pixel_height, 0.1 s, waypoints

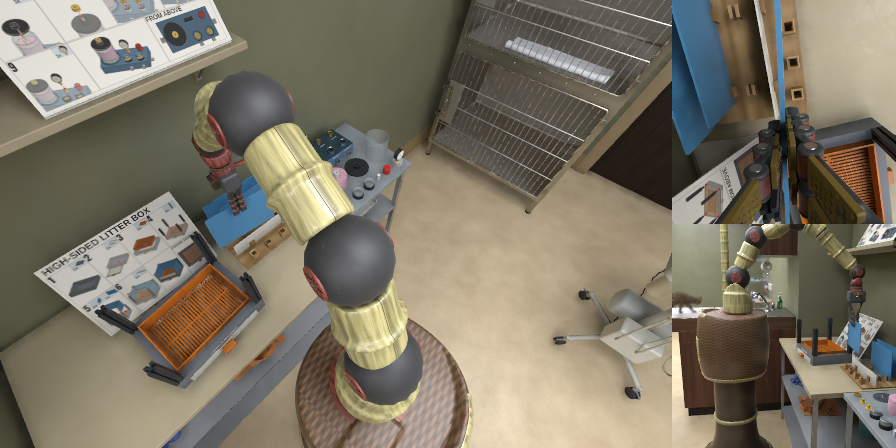R -311 794 617, -1 100 2, 64 2 -77, 3. Base. Camera 1075, 0 82 57, 100 0 0

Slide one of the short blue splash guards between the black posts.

R223219305498517500497 B500499500
